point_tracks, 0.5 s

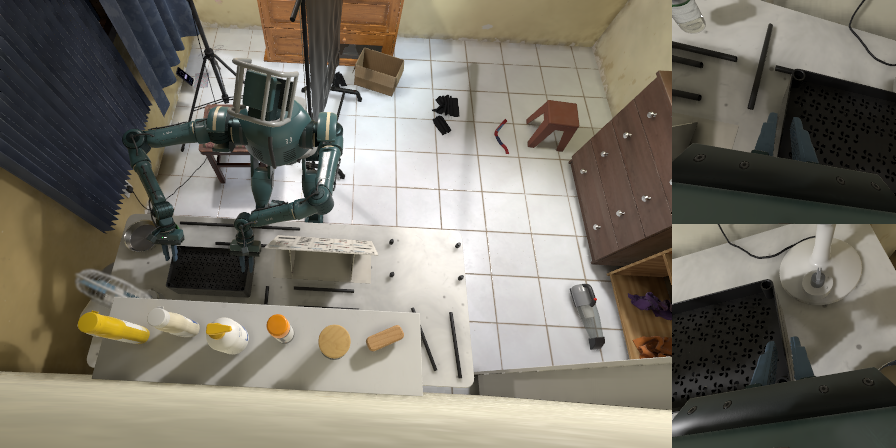R -660 134 1512, -5 89 46, -100 -5 0, 20. L -353 178 1504, -5 89 46, -100 -5 1, 20. Base. Camera 1582, 2 -39 -92
0: (165.6, 230.2, 1.457)
1: (175.4, 256.7, 1.513)
2: (165.4, 256.2, 1.512)
10: (244.4, 241.6, 1.449)
11: (241.4, 267.3, 1.504)
12: (251.4, 267.9, 1.504)
base: (0.000, 0.000, 0.000)

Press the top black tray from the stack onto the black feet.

0: (166.5, 230.8, 1.464)
1: (176.1, 257.1, 1.520)
2: (166.2, 256.6, 1.519)
10: (244.9, 242.4, 1.455)
11: (241.8, 268.0, 1.510)
12: (251.8, 268.5, 1.510)
